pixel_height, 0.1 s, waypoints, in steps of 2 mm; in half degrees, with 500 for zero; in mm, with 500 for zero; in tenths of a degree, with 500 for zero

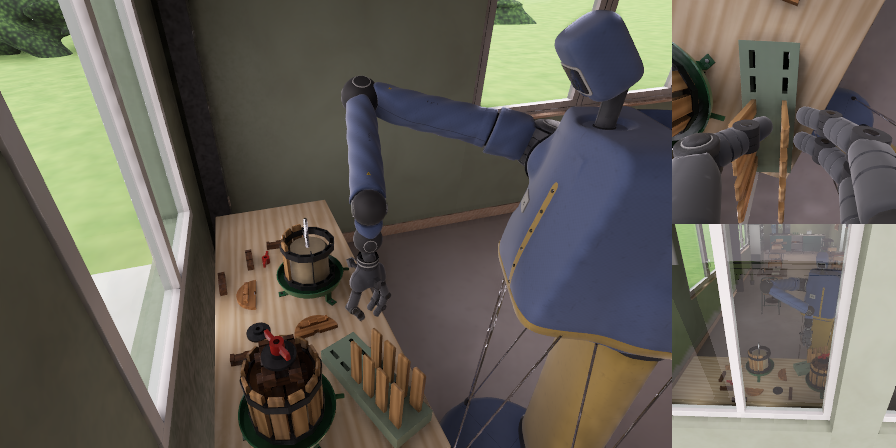R 65 832 821, 1 100 1, 82 -1 57, 24, tips 0 -24 177, 15 23 178, -15 22 178. Base. Camera 1095, -2 54 84, 100 4 0

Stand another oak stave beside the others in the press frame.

R376324119500499500501t500500500i500500500m500500500 B500500500
